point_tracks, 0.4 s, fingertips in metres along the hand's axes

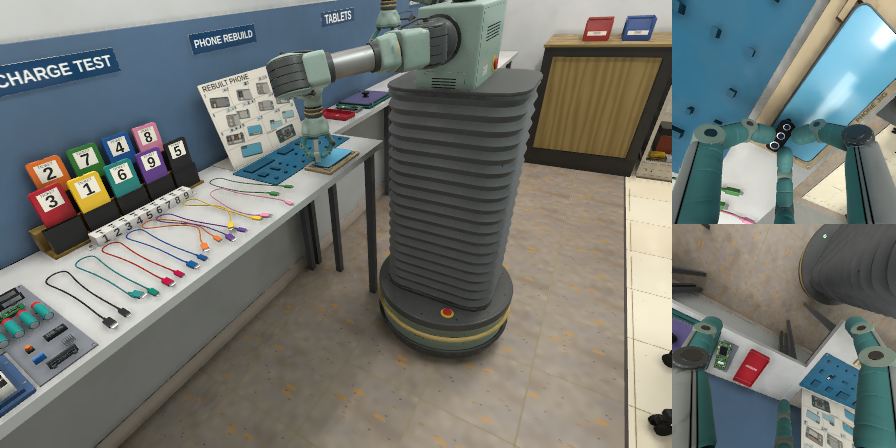R 211 -687 1456, 8 84 54, -54 49 -68, 142, tips 0 -82 147, 71 41 147, -71 41 147. L -59 -222 1247, 8 84 54, 86 -33 39, 19, tips 0 17 131, 16 -10 132, -14 -7 131. Base. Camera 1310, -8 -84 -54
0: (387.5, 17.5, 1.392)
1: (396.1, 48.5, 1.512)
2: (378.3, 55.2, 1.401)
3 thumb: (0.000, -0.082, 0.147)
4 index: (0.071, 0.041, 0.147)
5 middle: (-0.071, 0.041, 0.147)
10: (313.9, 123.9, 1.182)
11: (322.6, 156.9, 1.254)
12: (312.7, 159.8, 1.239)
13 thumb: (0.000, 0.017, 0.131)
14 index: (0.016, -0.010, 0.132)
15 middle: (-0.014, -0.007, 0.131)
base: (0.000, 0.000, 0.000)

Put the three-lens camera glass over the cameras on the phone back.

0: (387.4, 17.5, 1.392)
1: (396.1, 48.5, 1.512)
2: (378.3, 55.2, 1.401)
10: (314.4, 123.7, 1.182)
11: (321.3, 157.3, 1.251)
12: (315.0, 159.0, 1.243)
13 thumb: (0.000, 0.016, 0.132)
14 index: (0.012, -0.007, 0.130)
15 middle: (-0.013, -0.008, 0.131)
